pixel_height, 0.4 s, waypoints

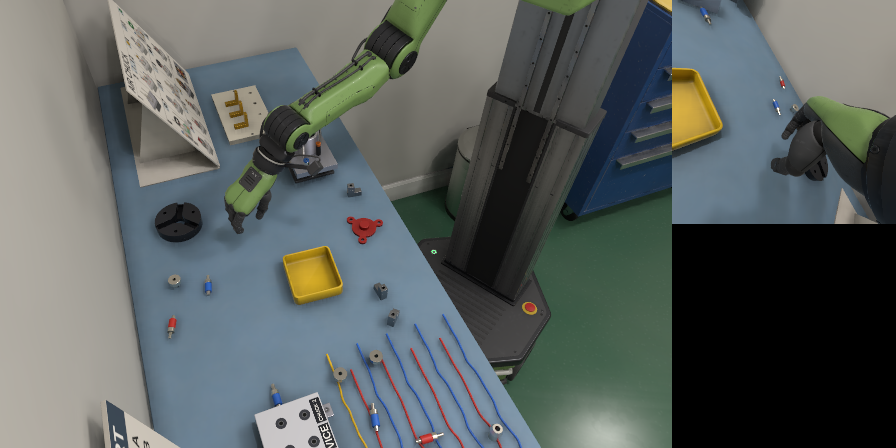R -172 849 743, -13 98 16, -69 3 -73, 21, tips 15 21 124, 15 72 125, 6 43 74, -10 40 66. Base. Camera 927, 0 76 66, 100 -1 0

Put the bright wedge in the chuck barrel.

R276265119498466497499t500500500i500500500m500500500r500500501 B500500500
